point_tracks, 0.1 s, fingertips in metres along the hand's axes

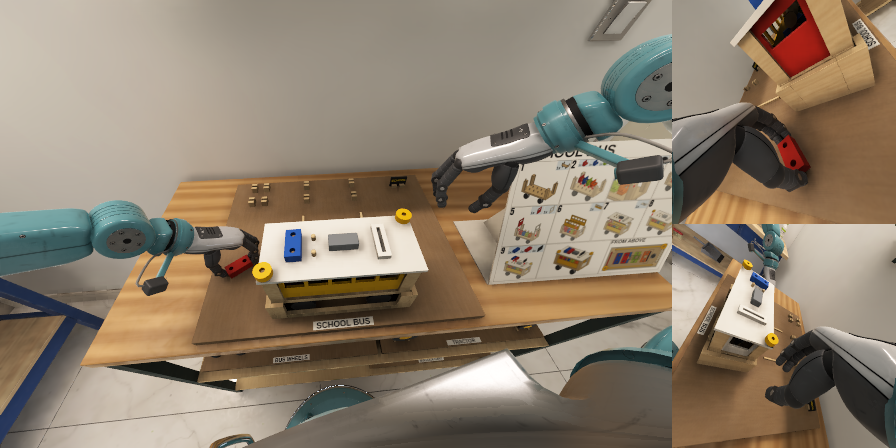R 212 -38 386, 0 64 77, -92 -30 25, 35, tips 15 22 125, 24 72 126, 7 72 125. L -221 90 513, 1 63 77, -79 48 -38, 52, tips 15 -9 125, 23 -77 126, 6 -76 126. Base. Head -16 50. Camera 485, 0 -64 -77
0: (497.4, 135.4, 0.293)
1: (475.6, 205.3, 0.379)
2: (441.8, 196.4, 0.393)
3 thumb: (0.015, 0.022, 0.125)
4 index: (0.024, 0.072, 0.126)
5 middle: (0.007, 0.072, 0.125)
10: (216.5, 230.3, 0.420)
11: (223.1, 271.1, 0.499)
12: (253.1, 253.9, 0.526)
13 thumb: (0.015, -0.009, 0.125)
14 index: (0.023, -0.077, 0.126)
15 middle: (0.006, -0.076, 0.126)
base: (0.000, 0.000, 0.000)
head: (-0.286, 0.873)

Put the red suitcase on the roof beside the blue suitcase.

0: (497.1, 135.5, 0.293)
1: (475.4, 205.3, 0.379)
2: (441.6, 196.4, 0.393)
10: (216.6, 230.4, 0.420)
11: (223.3, 271.0, 0.499)
12: (253.0, 254.0, 0.526)
13 thumb: (0.015, -0.008, 0.125)
14 index: (0.023, -0.073, 0.126)
head: (-0.283, 0.872)
